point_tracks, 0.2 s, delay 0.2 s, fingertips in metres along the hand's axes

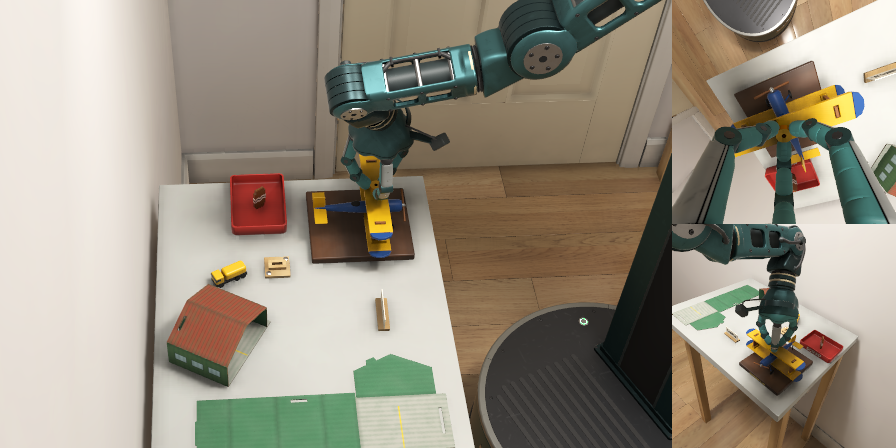R 63 -64 1764, -3 67 74, -73 49 -47, 15, tips 0 -16 152, 14 8 152, -14 8 152. Base. Camera 1362, 4 -67 -74
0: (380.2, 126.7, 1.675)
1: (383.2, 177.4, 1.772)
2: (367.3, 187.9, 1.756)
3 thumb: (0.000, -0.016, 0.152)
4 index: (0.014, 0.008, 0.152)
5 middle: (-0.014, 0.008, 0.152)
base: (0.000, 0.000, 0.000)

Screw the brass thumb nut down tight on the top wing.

0: (380.2, 125.7, 1.674)
1: (378.8, 173.9, 1.775)
2: (370.7, 190.4, 1.750)
3 thumb: (0.000, -0.018, 0.152)
4 index: (0.016, 0.009, 0.152)
5 middle: (-0.016, 0.009, 0.152)
